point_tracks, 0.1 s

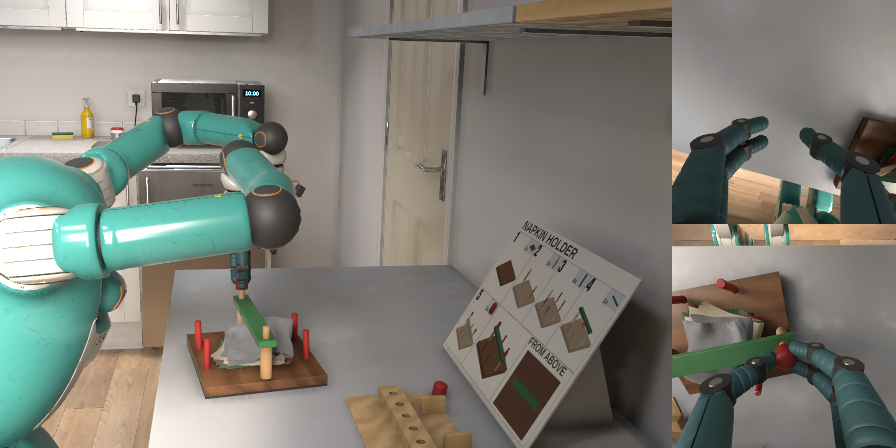R -182 104 1460, -3 95 30, -17 -30 94, 12, tips 0 -15 144, 12 13 146, -12 15 146. L -148 44 1680, -4 97 22, 44 21 -87, 34, tips 0 26 146, 12 -25 147, -12 -25 146. Base. Camera 559, 3 -98 -22
0: (239.8, 217.6, 1.424)
1: (240.9, 280.2, 1.445)
2: (240.0, 274.2, 1.475)
3: (0.000, -0.015, 0.144)
4: (0.012, 0.013, 0.146)
5: (-0.012, 0.015, 0.146)
10: (269.1, 189.6, 1.653)
11: (272.6, 245.8, 1.656)
12: (263.8, 240.1, 1.703)
13: (0.000, 0.026, 0.146)
14: (0.012, -0.025, 0.147)
15: (-0.012, -0.025, 0.146)
base: (0.000, 0.000, 0.000)

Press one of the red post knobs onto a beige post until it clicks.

0: (239.8, 219.2, 1.425)
1: (240.8, 280.6, 1.451)
2: (240.2, 276.8, 1.470)
3: (0.000, 0.009, 0.132)
4: (0.012, -0.005, 0.137)
5: (-0.012, -0.007, 0.135)
10: (269.2, 189.7, 1.654)
11: (272.7, 245.9, 1.656)
12: (263.9, 240.1, 1.704)
13: (0.000, 0.026, 0.145)
